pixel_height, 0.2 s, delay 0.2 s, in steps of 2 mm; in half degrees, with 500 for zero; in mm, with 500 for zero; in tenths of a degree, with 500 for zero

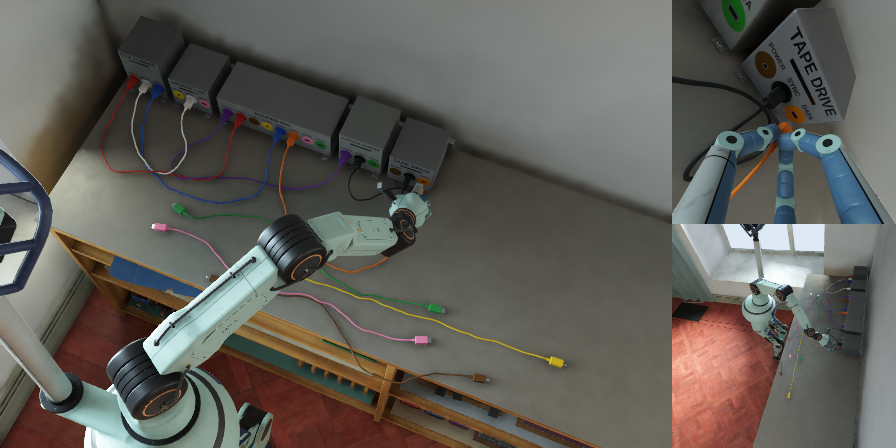R 213 1632 867, 31 59 74, 91 -40 -6, 4, tips 0 -13 146, -1 0 138, -13 10 147. Base. Camera 2512, 0 90 43, 100 0 0

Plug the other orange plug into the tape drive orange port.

R418189440497506503520t500529481i484490488m534477469 B500500500
